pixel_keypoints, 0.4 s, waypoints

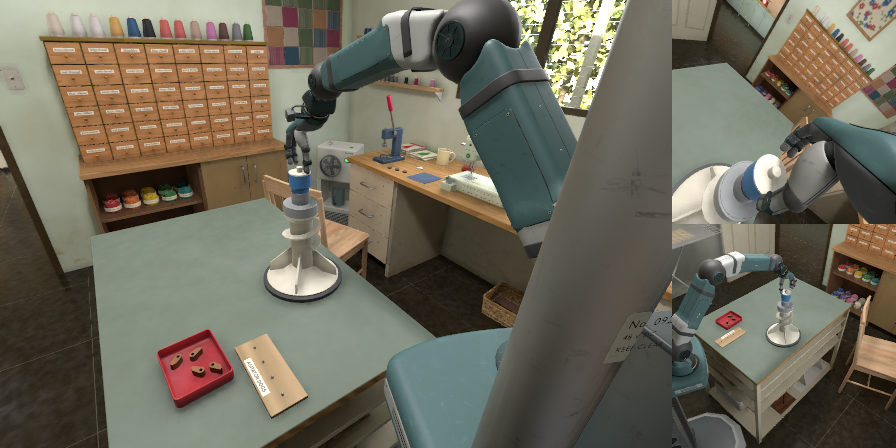R -96 -156 879, -2 89 46, -53 -40 74, 67, tips 15 6 125, 21 88 125, 4 88 125. Base. Camera 635, 2 -89 -46

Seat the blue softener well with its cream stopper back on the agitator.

R461350510471427506455411512t500500500m500501500 B500500500
